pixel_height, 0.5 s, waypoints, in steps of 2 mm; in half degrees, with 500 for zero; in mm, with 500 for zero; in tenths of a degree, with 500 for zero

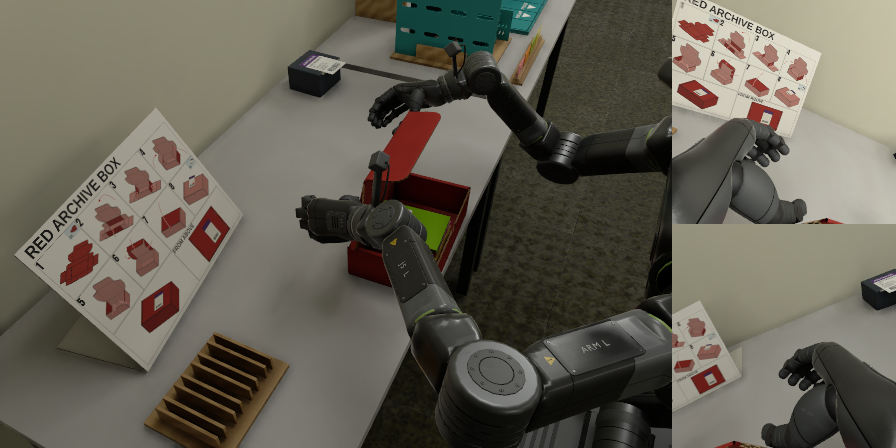R 83 679 1012, -64 52 -57, -64 5 76, 55, tips 15 12 125, 21 82 125, 4 82 126, -13 83 122, -28 84 109. L -31 679 767, 2 52 85, 100 -5 0, 55, tips 15 -12 125, 21 -82 126, 4 -82 125, -13 -82 122, -27 -84 109. Base. Camera 1647, -2 69 72, 100 3 0

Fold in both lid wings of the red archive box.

R383110483502513501501t501500500i500500500m500500500r500500500l500500500 L307215484499487502501t500501500i500500500m500500500r500500500l500500500 B500500500
